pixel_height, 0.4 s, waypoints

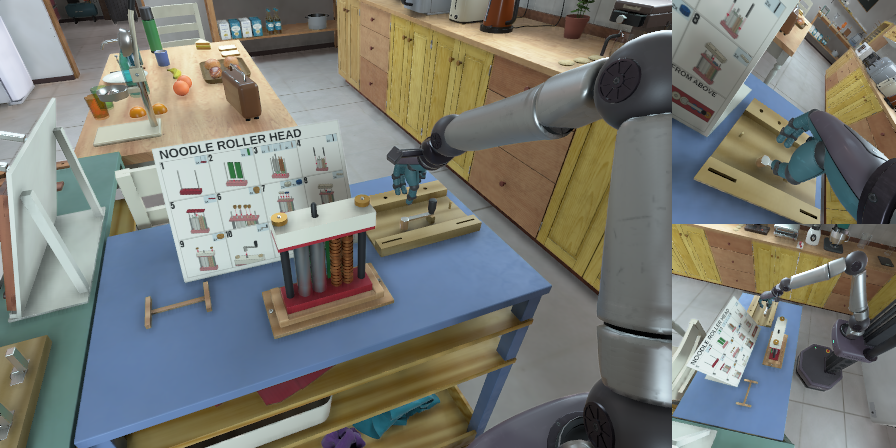R 150 528 790, -3 100 4, -32 -4 95, 27, tips 15 26 125, 23 68 126, 6 68 125, -10 40 66, -21 39 60. Base. Camera 645, -2 61 79, 100 3 0

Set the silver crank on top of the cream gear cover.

R404211059501498500501t500499500i500500500m500500501r500500500l500500500 B500500500
